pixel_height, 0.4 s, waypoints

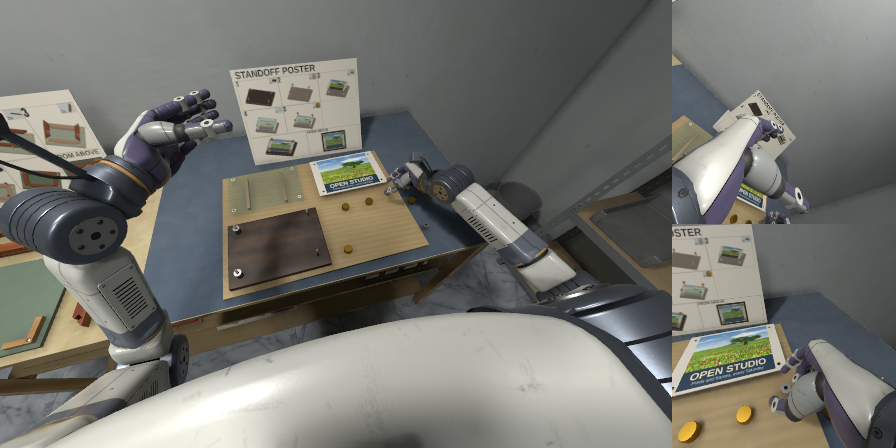R 171 526 504, -59 79 16, 27 0 96, 24, tips 15 20 125, 15 74 126, 6 43 74, -10 40 66, -21 39 60. L -185 186 329, 83 -7 55, 55 -10 -83, 96, tips 15 12 123, 21 -106 124, 4 -106 125, -13 -107 122, -28 -104 102. Base. Head -15 56. Camera 584, 0 83 56, 100 0 0

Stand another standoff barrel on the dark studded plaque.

R390185047500500500501t500500500i501499500m500500500r500500499l500500500 L212110398 B500500500
